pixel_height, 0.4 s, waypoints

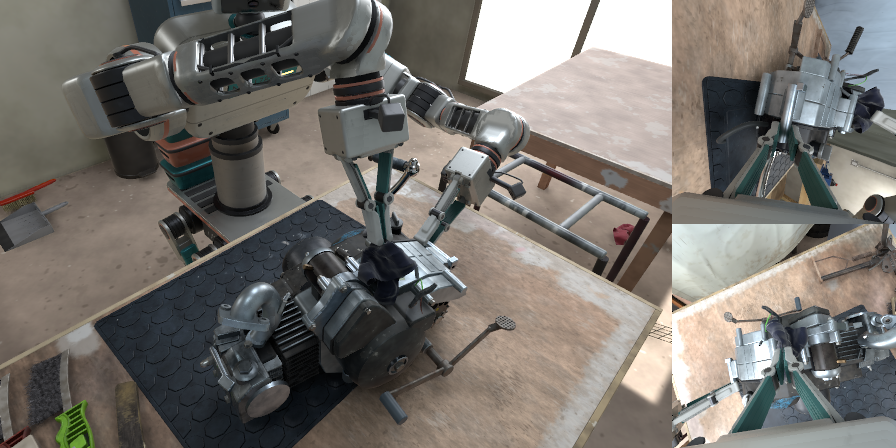R 72 400 466, 19 93 -31, -85 0 -53, 2. L 183 539 609, -59 52 -62, -44 -85 -30, 17. Camera 654, 2 64 77, 100 -3 0

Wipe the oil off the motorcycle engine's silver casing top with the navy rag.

R364214257501500500498 L425238114499501499483
